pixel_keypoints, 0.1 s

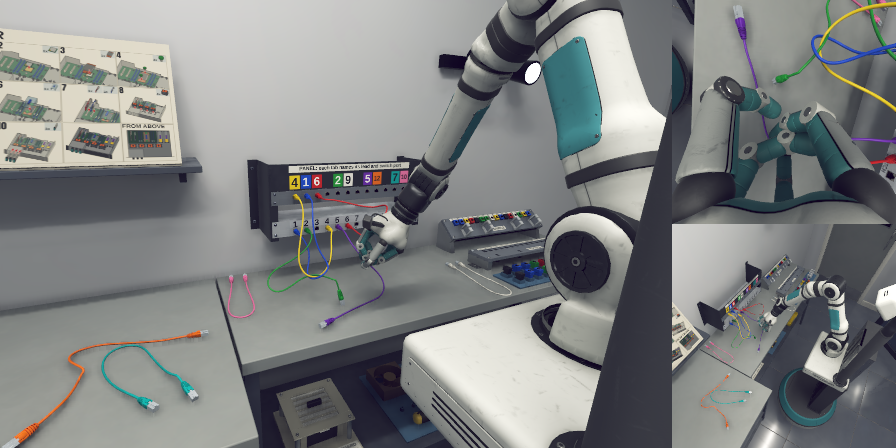R 69 99 866, -54 77 35, 24 -26 94, 22, tips 0 -18 133, -10 3 120, 11 16 133, -11 16 132, 22 8 97. Base. Camera 1308, 2 -96 -27

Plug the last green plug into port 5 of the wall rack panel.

R556516527523570531526562522t500500500i492503487m500499500r500500500l498498496 B500500500
